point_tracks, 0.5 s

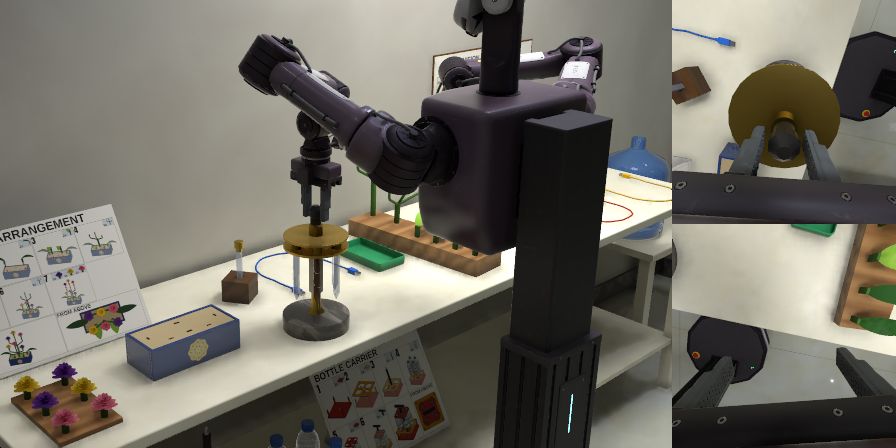R 273 -82 2232, 0 94 34, 50 -30 81, 110. L -45 -24 2055, -1 94 34, 77 23 -60, 40. Base. Camera 967, 0 -94 -35
0: (450.1, 141.0, 2.191)
1: (436.7, 196.5, 2.179)
2: (458.3, 182.2, 2.285)
10: (314.9, 160.5, 2.014)
11: (325.1, 215.3, 2.037)
12: (304.7, 209.3, 2.074)
base: (0.000, 0.000, 0.000)

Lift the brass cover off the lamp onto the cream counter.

0: (450.1, 141.0, 2.191)
1: (436.7, 196.4, 2.179)
2: (458.4, 182.1, 2.285)
10: (315.0, 160.7, 2.014)
11: (311.6, 217.0, 2.028)
12: (318.2, 208.2, 2.083)
